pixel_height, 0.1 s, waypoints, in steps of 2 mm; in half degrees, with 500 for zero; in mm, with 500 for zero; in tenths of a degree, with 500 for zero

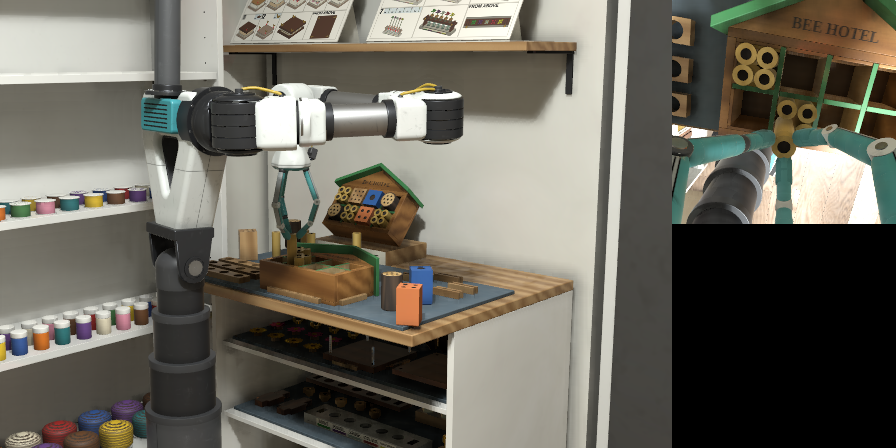R -99 388 2056, 0 100 0, 45 0 -89, 17, tips 0 -15 199, 13 7 199, -12 7 199. Base. Camera 1370, 0 18 98, 100 0 0

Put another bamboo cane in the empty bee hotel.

R290245477500499499486t500510497i486491494m514493495 B500500500
